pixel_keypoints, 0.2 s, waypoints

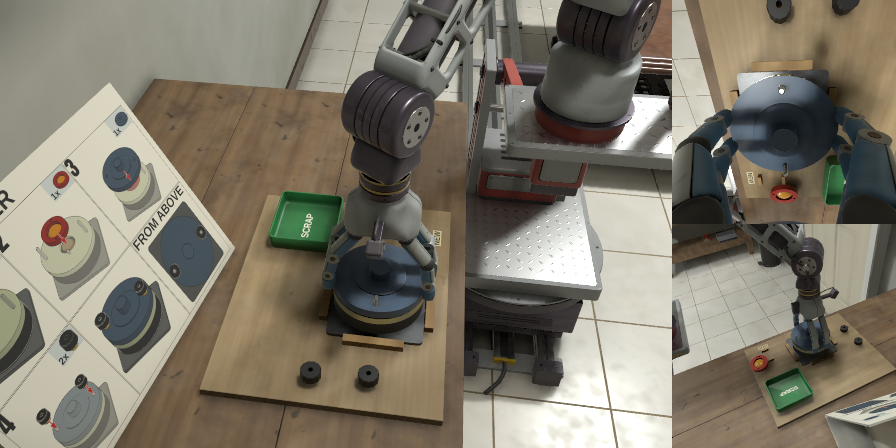R 58 67 890, 1 74 68, -99 -10 12, 112, tips 19 -64 148, 18 64 148, -18 64 148, -18 -64 148. Base. Camera 720, 0 -74 -67

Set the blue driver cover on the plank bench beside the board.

R546463492587574494499559492t500523502i500464502m500464502r500536501
